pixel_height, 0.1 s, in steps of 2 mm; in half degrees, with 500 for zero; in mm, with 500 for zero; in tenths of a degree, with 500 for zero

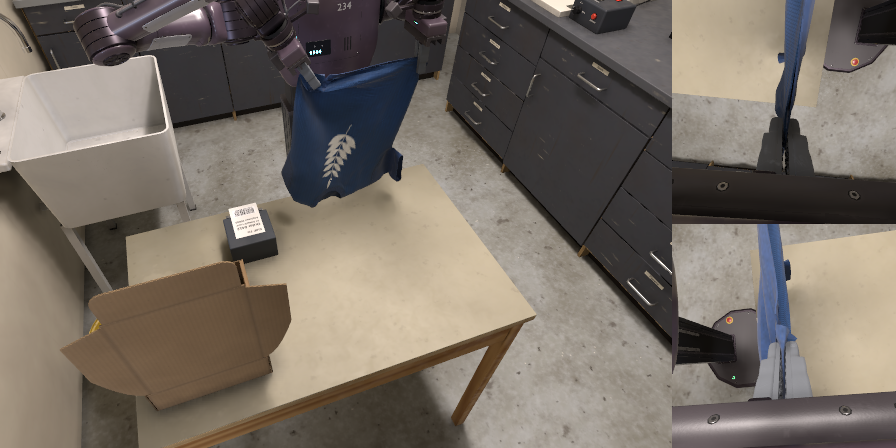R -50 531 912, 48 87 16, 30 0 -95, 3. L 201 544 1001, 1 100 -4, -34 5 94, 3. Base. Camera 1759, 0 74 67, 100 0 0

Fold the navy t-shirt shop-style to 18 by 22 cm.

R312080614500500500502 L419065608500500500497 B500500500
